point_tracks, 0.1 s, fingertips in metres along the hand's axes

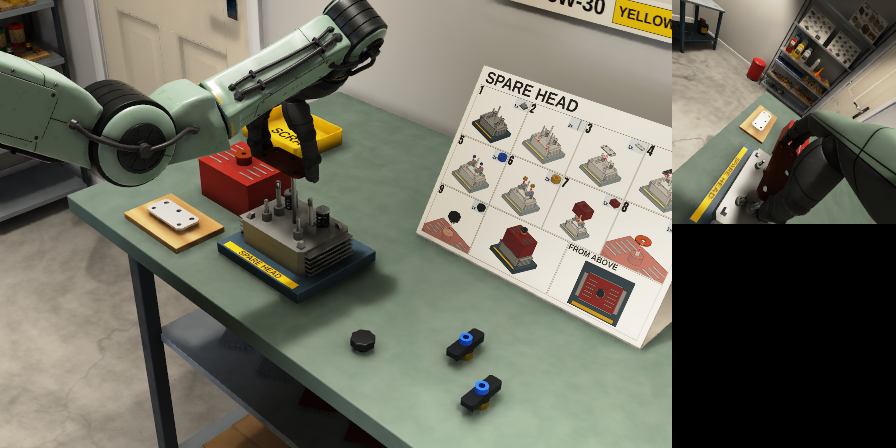R -76 -100 1287, 0 85 53, -69 -38 62, 96, tips 19 -1 149, 30 114 150, 8 114 150, -14 51 68. Base. Camera 785, 0 -85 -53
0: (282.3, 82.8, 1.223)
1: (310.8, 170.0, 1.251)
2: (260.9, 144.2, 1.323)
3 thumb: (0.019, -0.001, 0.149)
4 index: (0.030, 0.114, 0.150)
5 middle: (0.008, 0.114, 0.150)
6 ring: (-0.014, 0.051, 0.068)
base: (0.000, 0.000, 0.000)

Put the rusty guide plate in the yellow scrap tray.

0: (281.3, 66.9, 1.222)
1: (305.2, 153.5, 1.253)
2: (264.3, 130.7, 1.318)
3 thumb: (0.020, 0.026, 0.149)
4 index: (0.030, 0.101, 0.152)
5 middle: (0.007, 0.101, 0.150)
6 ring: (-0.014, 0.051, 0.067)
